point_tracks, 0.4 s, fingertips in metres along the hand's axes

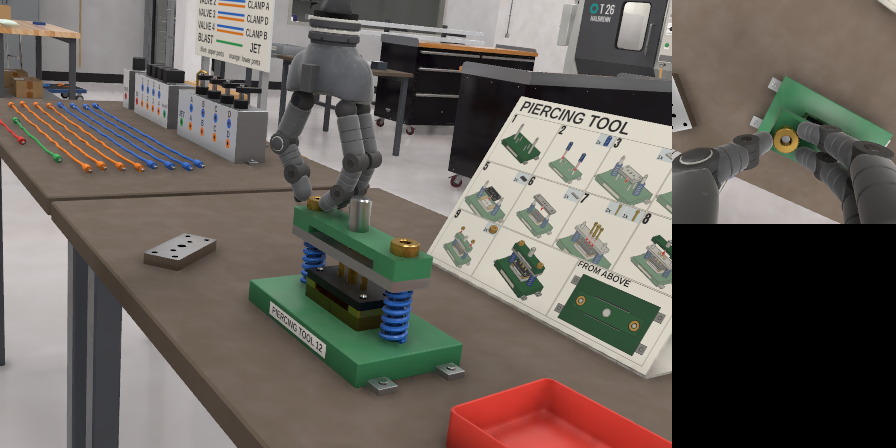R -21 -42 926, -10 96 27, 83 23 -51, 25, tips 0 -24 176, 15 24 177, -15 24 177. Base. Camera 360, 10 -96 -27
0: (327.7, 91.0, 0.893)
1: (303.3, 184.9, 0.938)
2: (333.4, 192.7, 0.915)
3 thumb: (0.000, -0.024, 0.176)
4 index: (0.015, 0.024, 0.177)
5 middle: (-0.015, 0.024, 0.177)
base: (0.000, 0.000, 0.000)

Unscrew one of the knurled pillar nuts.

0: (329.0, 89.8, 0.895)
1: (317.2, 182.8, 0.951)
2: (321.7, 192.6, 0.903)
3 thumb: (0.000, -0.027, 0.176)
4 index: (0.015, 0.025, 0.178)
5 middle: (-0.015, 0.026, 0.178)
